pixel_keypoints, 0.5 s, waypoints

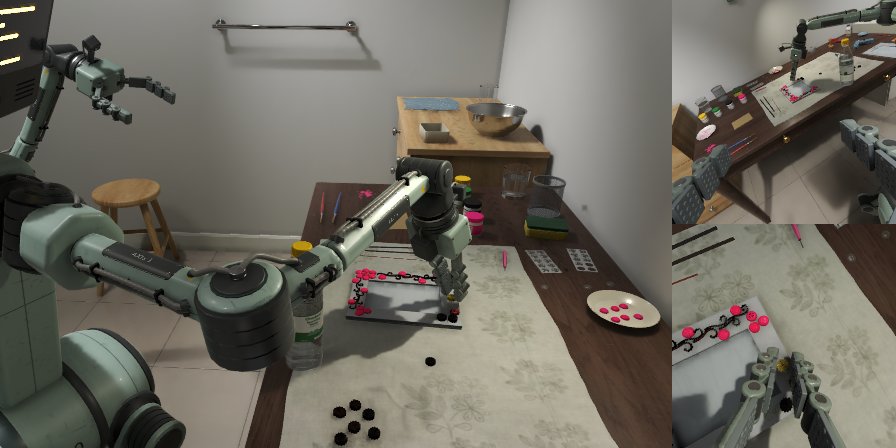R 195 105 890, 30 70 64, 68 31 -66, 15. L -366 -231 1069, 86 49 -17, -43 47 -77, 116. Camera 517, 1 -90 -43

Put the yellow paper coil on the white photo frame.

R601528505608595503622605507 L271288500
